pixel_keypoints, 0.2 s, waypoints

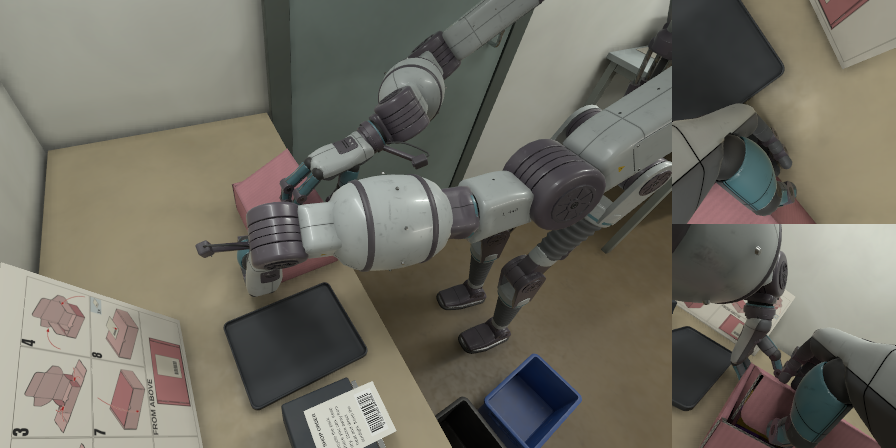R -50 -33 762, -43 73 54, -78 0 -63, 54, tips 21 21 153, 30 95 155, 5 95 155. L -183 57 772, -43 -32 84, -14 -90 -42, 19, tips 21 -38 153, 30 -78 154, 6 -77 155. Base. Camera 1474, 7 -66 -75

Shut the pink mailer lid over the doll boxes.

R503403506489477499466475512t500502500i500498500m500498500 L425579497407526497412554500t500501500i500501500m500500499 B500500500
